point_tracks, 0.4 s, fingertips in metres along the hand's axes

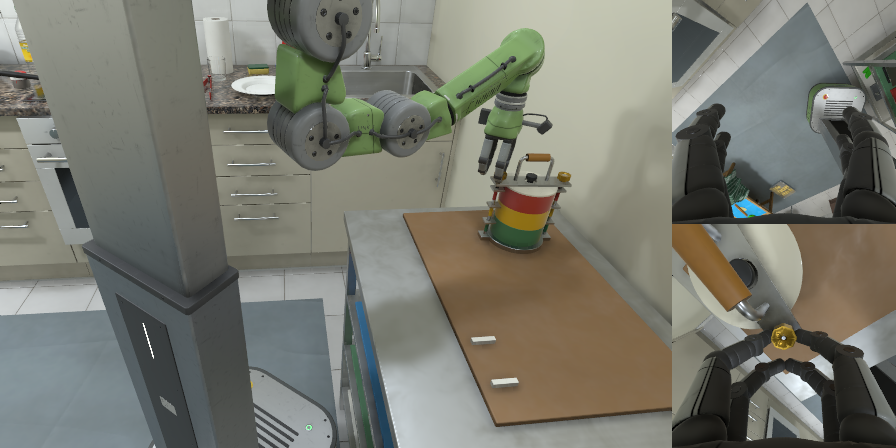R 352 -118 989, -3 83 56, -49 47 -73, 20, tips 18 -18 146, 18 18 146, -18 7 143, -18 -6 142. L -462 -338 1261, -3 83 56, 83 33 -44, 126, tips 18 74 147, 18 -74 147, -18 -74 147, -18 74 147. Base. Camera 629, 3 -83 -56
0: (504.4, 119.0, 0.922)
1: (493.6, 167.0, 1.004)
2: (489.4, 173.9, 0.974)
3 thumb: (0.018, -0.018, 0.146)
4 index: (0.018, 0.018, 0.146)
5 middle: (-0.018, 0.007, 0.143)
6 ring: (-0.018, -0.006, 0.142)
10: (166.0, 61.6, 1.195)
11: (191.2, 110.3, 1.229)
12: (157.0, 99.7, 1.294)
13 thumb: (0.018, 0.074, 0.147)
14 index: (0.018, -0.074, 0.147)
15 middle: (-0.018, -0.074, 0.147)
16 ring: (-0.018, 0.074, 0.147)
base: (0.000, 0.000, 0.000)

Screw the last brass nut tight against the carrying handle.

0: (506.8, 117.9, 0.929)
1: (498.2, 168.1, 1.000)
2: (489.4, 170.1, 0.990)
3 thumb: (0.018, -0.007, 0.142)
4 index: (0.018, 0.004, 0.142)
5 middle: (-0.018, 0.004, 0.141)
6 ring: (-0.018, -0.002, 0.141)
